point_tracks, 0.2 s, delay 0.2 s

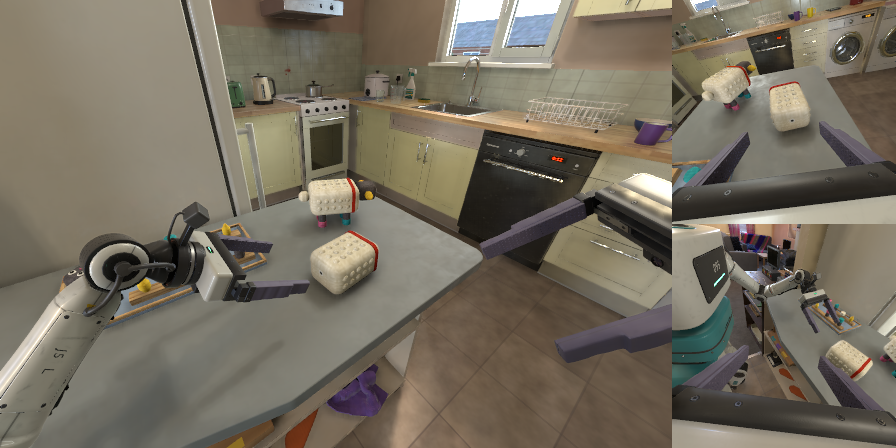R 207 70 285, -84 46 29, -1 -54 84, 128. L -107 82 517, 63 14 76, 64 46 -62, 128. Base. Camera 453, 0 -84 -54
0: (654.2, 237.5, 0.251)
1: (577.8, 351.3, 0.223)
2: (489.3, 245.2, 0.347)
10: (223.2, 262.8, 0.425)
11: (302.0, 287.2, 0.471)
12: (263.6, 245.2, 0.562)
base: (0.000, 0.000, 0.000)

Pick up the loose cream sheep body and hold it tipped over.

0: (654.7, 237.6, 0.250)
1: (578.3, 351.5, 0.222)
2: (489.5, 245.2, 0.347)
10: (271.3, 242.8, 0.453)
11: (341.1, 268.1, 0.499)
12: (296.7, 234.6, 0.592)
